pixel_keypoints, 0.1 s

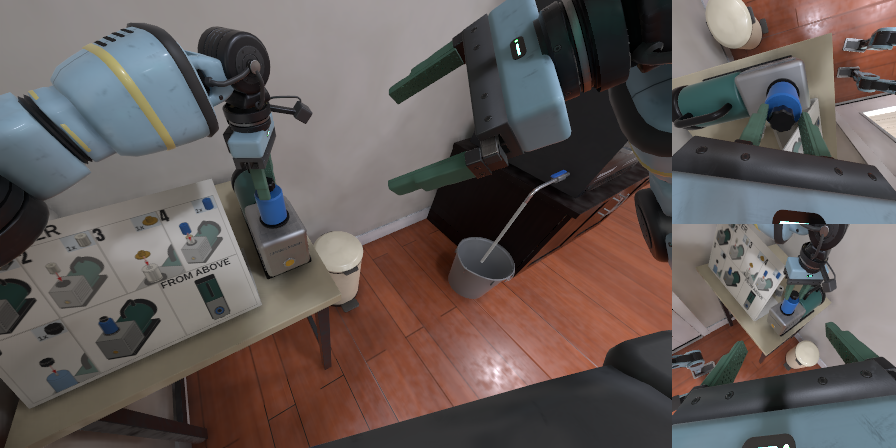R 71 -95 260, -68 19 70, 8 -94 33, 110. L -136 -76 480, 0 69 72, 1 72 -69, 43. Base. Head -12 46. Camera 1305, 0 -69 -72

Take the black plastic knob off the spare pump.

R711254501 L415351500420454505440429495 E500499
